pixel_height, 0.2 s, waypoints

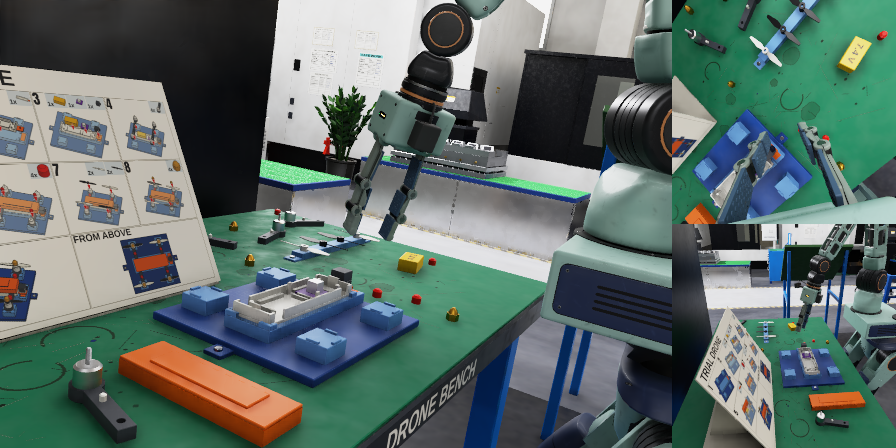R 77 176 876, -20 97 12, 88 13 45, 50. Base. Camera 287, 3 21 98, 99 -13 0

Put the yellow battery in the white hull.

R399223092484553490500 B500500499
